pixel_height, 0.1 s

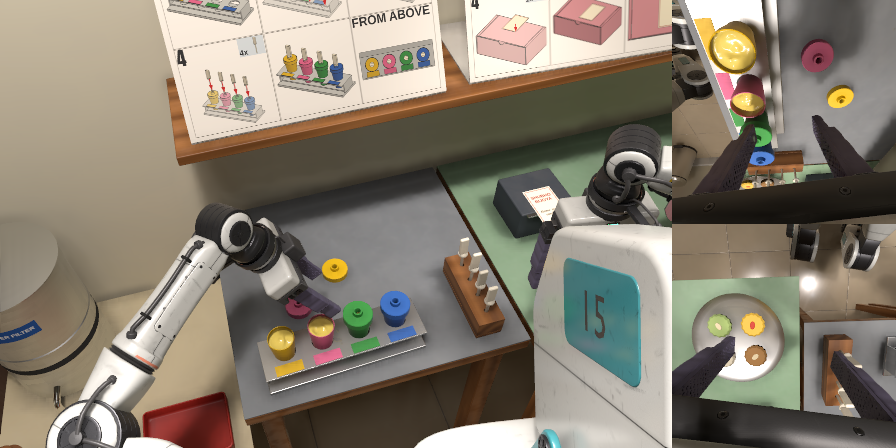R 356 763 543, 0 100 0, -100 0 -9, 128. L -61 803 552, 46 87 19, -39 1 92, 75. Base. Camera 932, -3 75 66, 100 5 0

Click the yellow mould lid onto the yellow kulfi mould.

R576274170 L321273118500490502501 B500500500
